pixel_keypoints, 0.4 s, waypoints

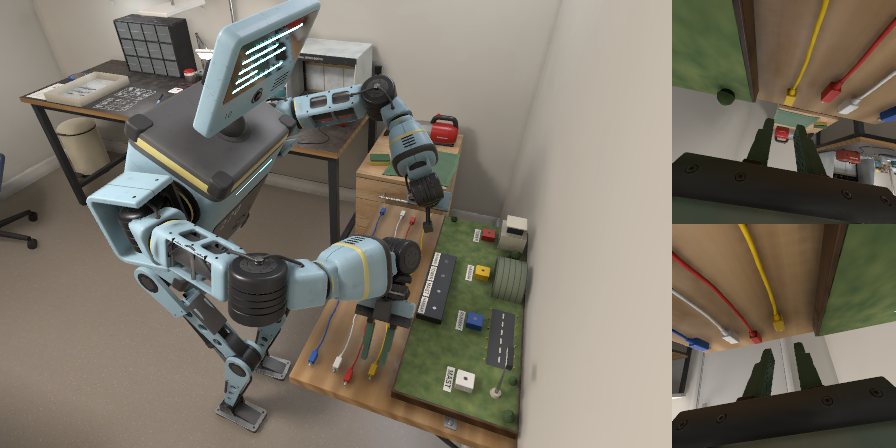R 77 265 846, -24 97 -6, 94 21 -28, 27. L 279 -56 1238, 27 14 95, -93 -22 29, 27. Base. Camera 792, -2 -78 -62

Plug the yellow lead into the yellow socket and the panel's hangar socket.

R550625532526704531547715531 L590477521583484519599489519 B500500500
